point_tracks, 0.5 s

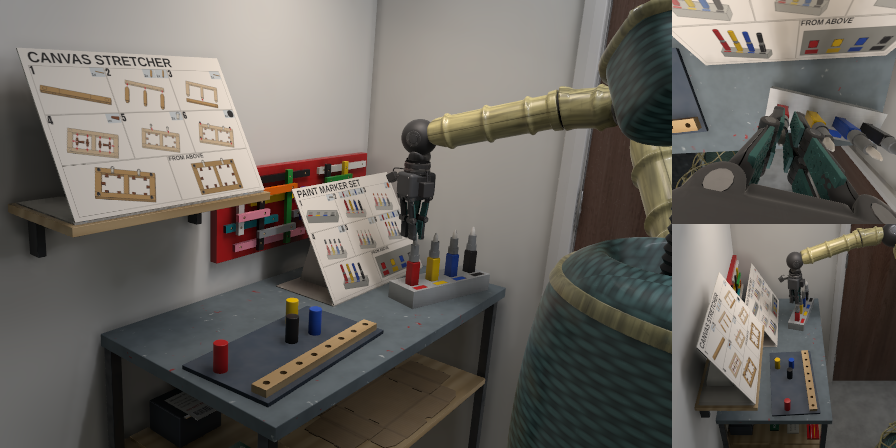R 189 17 1523, -4 97 25, 84 -10 53, 11. Base. Camera 1368, 5 -97 -25
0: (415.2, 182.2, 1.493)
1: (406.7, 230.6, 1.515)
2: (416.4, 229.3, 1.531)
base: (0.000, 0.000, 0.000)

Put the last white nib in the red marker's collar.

0: (415.0, 184.6, 1.494)
1: (408.2, 232.7, 1.519)
2: (414.5, 231.8, 1.530)
